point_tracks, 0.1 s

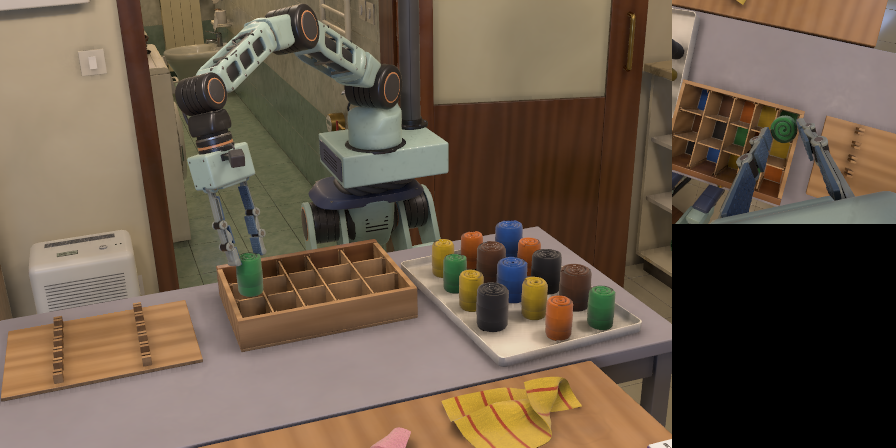R -162 44 1526, 25 95 20, -69 31 -65, 46. Base. Camera 801, -5 -92 -39
0: (225.6, 182.8, 1.502)
1: (257.7, 241.4, 1.547)
2: (229.7, 253.7, 1.504)
base: (0.000, 0.000, 0.000)

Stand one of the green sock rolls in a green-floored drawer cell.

0: (225.9, 186.5, 1.506)
1: (257.3, 245.2, 1.549)
2: (231.6, 256.7, 1.509)
